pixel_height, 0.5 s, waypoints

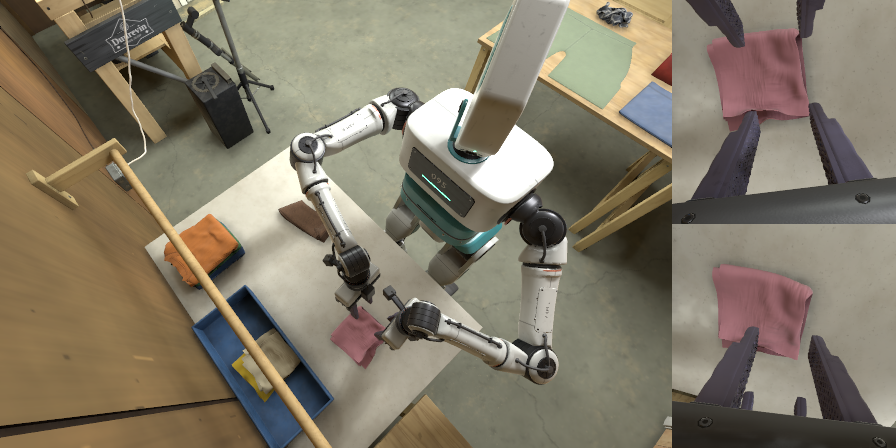R 37 1016 203, 9 97 -21, 67 10 73, 51. L 103 1017 143, -22 97 6, 67 11 74, 50. Base. Camera 1152, -3 91 42, 100 4 0

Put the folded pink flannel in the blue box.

R360310052500499500500 L381330051 B500500500
